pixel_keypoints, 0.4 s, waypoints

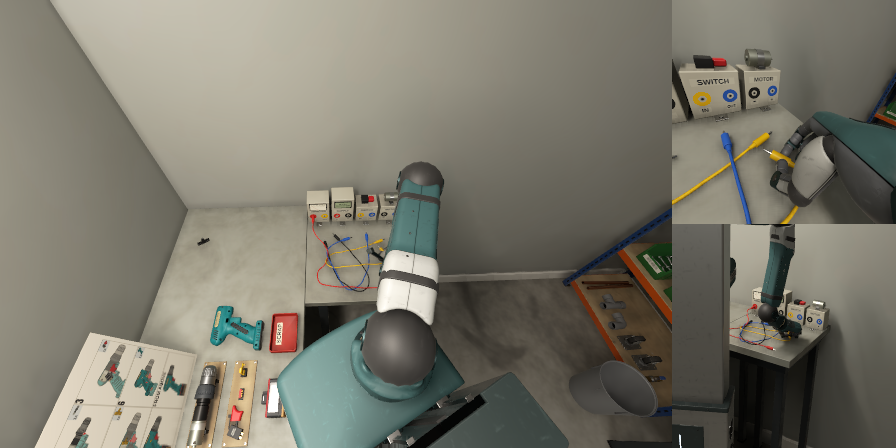R 186 111 1106, -33 13 93, 77 -53 35, 0, tips 17 36 106, 19 56 108, 7 45 64. Base. Camera 950, 0 -60 -80

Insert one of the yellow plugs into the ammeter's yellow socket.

R557521467536526465540523467t501510495i502489493m500501498 B500500500
